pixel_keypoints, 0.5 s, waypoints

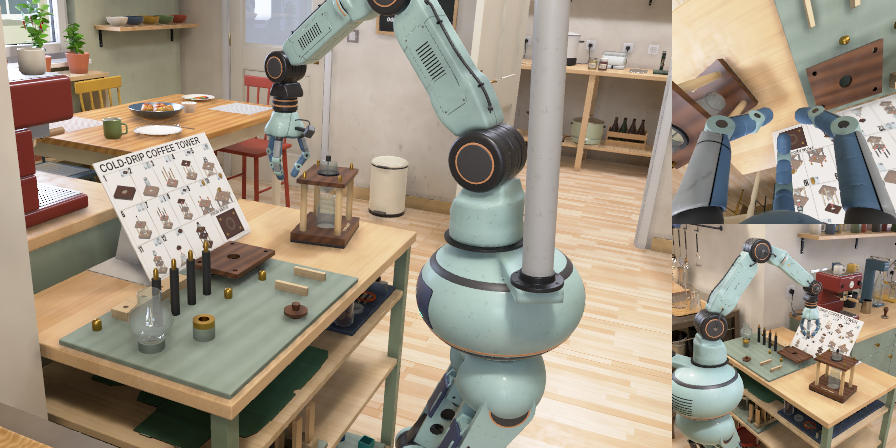R -126 -128 1643, -4 94 34, -97 4 -23, 30, tips 0 -23 147, 20 12 147, -20 12 146. Base. Camera 657, 4 -94 -33

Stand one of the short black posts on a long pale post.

R399390405411465414388471401i500500500m500500500 B500500500
